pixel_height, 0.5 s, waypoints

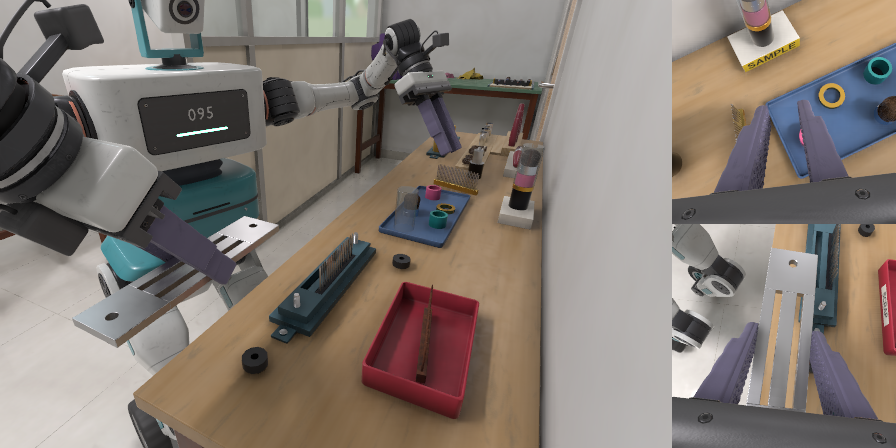R -135 202 312, 28 79 55, 89 0 -45, 51. L 248 211 785, 40 80 -44, -73 -1 -69, 28. Base. Camera 326, 1 45 89, 100 -2 0

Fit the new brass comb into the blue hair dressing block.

R196259124500500500490 L458148099501485500500
